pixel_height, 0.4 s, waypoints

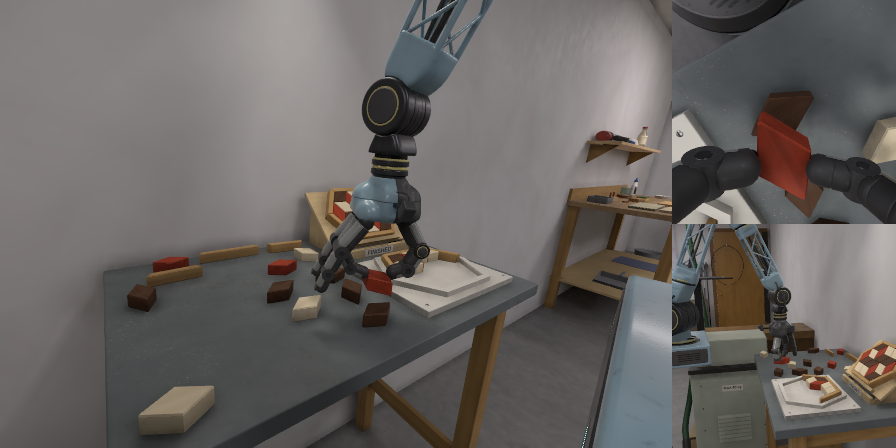R 87 216 504, -1 100 0, -99 -1 -12, 30, tips 0 -28 158, 30 100 174, 0 25 160, -30 103 173. Base. Camera 295, 2 24 97, 100 -7 0

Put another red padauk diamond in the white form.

R400259078501500500486t500503499i500495502m500494498r500495502 B500500500
